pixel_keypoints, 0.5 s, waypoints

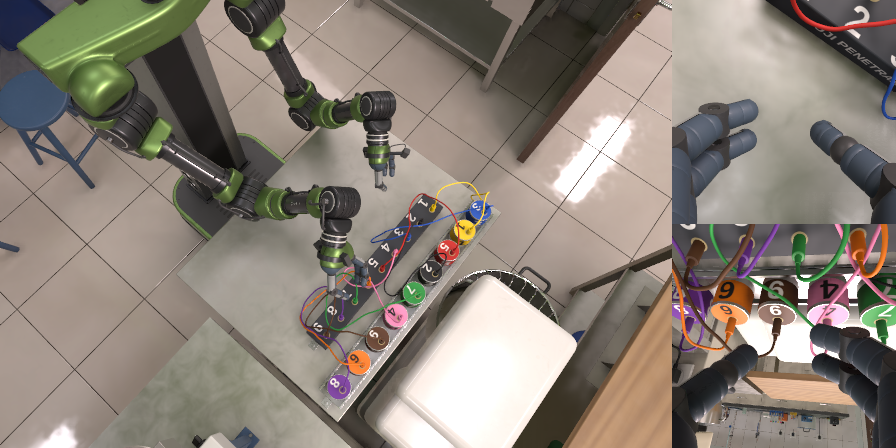R 41 159 1199, 36 74 57, 67 -63 39, 36, tips 0 -27 146, 12 26 146, -12 27 146. L 145 -130 1401, 25 55 80, -27 83 -49, 36, tips 0 27 145, 12 -26 147, -12 -26 147. Base. Camera 1369, 1 -33 -94

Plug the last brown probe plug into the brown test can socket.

R443495581470554551483526553t500500500i500500500m500500500 L541392500546446498550419501i500500500m500500500 B500500500
